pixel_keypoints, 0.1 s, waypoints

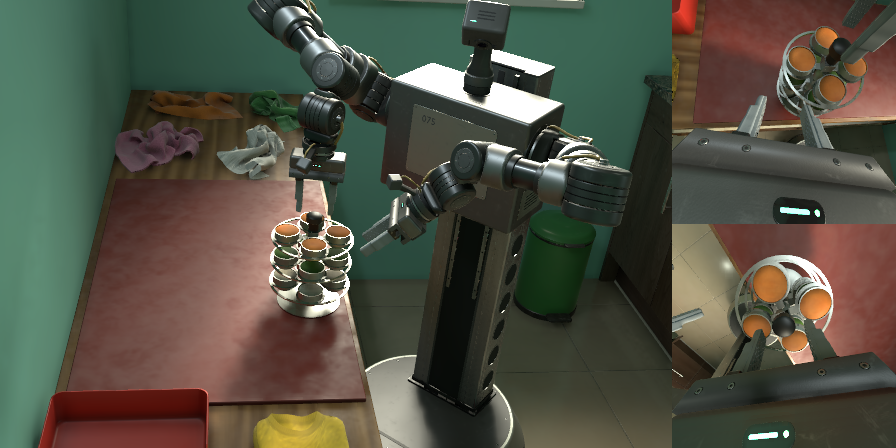R -44 -36 1726, -7 86 50, -99 -11 5, 54. L 65 37 1668, -75 53 39, 10 -49 87, 48. Base. Camera 1083, 8 -86 -50

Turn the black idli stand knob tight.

R481411507495491507460485507 L578479500532513500529539500 B500500500
